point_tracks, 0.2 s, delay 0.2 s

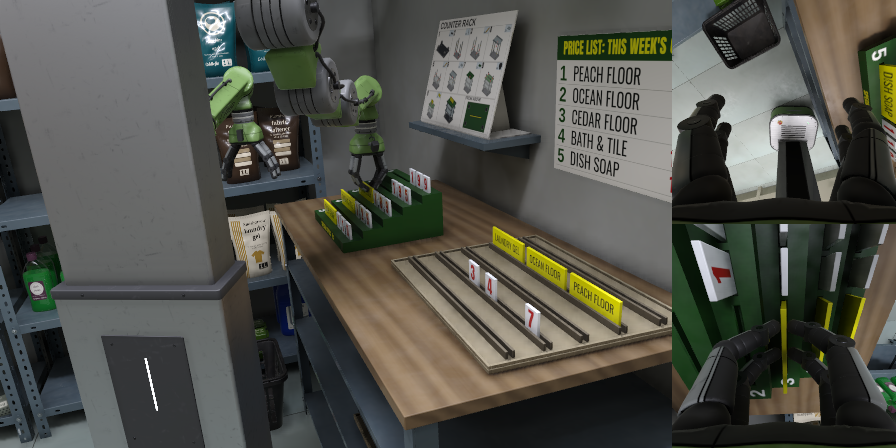R 91 -108 1561, 7 95 30, -96 14 -23, 6, tips 19 -11 146, 18 11 146, -18 11 147, -18 -11 146. L -243 -143 1598, 9 95 31, 98 -2 -21, 126, tips 18 74 147, 18 -74 147, -18 -74 147, -18 74 147. Base. Camera 503, -9 -95 -31
0: (365.6, 141.9, 1.525)
1: (372.2, 184.0, 1.564)
2: (363.2, 185.2, 1.558)
3: (0.019, -0.011, 0.146)
4: (0.018, 0.011, 0.146)
5: (-0.018, 0.011, 0.147)
6: (-0.018, -0.011, 0.146)
10: (244.3, 131.4, 1.561)
11: (274.4, 172.0, 1.583)
12: (226.3, 174.2, 1.614)
13: (0.018, 0.074, 0.147)
14: (0.018, -0.074, 0.147)
15: (-0.018, -0.074, 0.147)
16: (-0.018, 0.074, 0.147)
base: (0.000, 0.000, 0.000)

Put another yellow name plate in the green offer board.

0: (369.3, 121.9, 1.480)
1: (377.8, 165.5, 1.520)
2: (365.0, 167.1, 1.512)
3: (0.019, -0.016, 0.146)
4: (0.018, 0.016, 0.146)
5: (-0.018, 0.016, 0.147)
6: (-0.018, -0.016, 0.146)
10: (244.1, 131.3, 1.561)
11: (274.3, 172.0, 1.583)
12: (226.1, 174.2, 1.613)
